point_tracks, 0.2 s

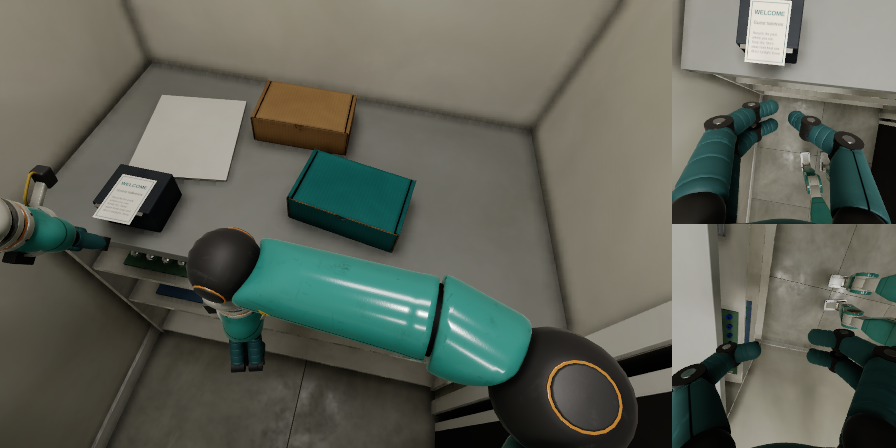R -128 162 543, -8 52 85, 7 85 -52, 46, tips 0 -32 129, 12 31 130, -12 31 131. L -395 26 549, -10 16 98, 98 18 7, 10, tips 0 13 143, 12 -14 145, -12 -14 146. Base. Camera 667, 7 -55 -83
0: (241.8, 301.3, 0.440)
1: (254.2, 305.9, 0.559)
2: (252.0, 348.3, 0.526)
3: (0.000, -0.032, 0.129)
4: (0.012, 0.031, 0.130)
5: (-0.012, 0.031, 0.131)
10: (25.8, 229.1, 0.431)
11: (94.6, 241.3, 0.550)
12: (74.8, 237.8, 0.547)
13: (0.000, 0.013, 0.143)
14: (0.012, -0.014, 0.145)
15: (-0.012, -0.014, 0.146)
base: (0.000, 0.000, 0.000)

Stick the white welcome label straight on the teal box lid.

0: (241.7, 301.3, 0.440)
1: (254.1, 305.8, 0.559)
2: (251.9, 348.5, 0.525)
3: (0.000, -0.032, 0.130)
10: (32.1, 233.8, 0.439)
11: (97.2, 239.4, 0.560)
12: (72.4, 229.1, 0.555)
13: (0.000, 0.019, 0.145)
14: (0.012, -0.018, 0.147)
15: (-0.012, -0.018, 0.147)
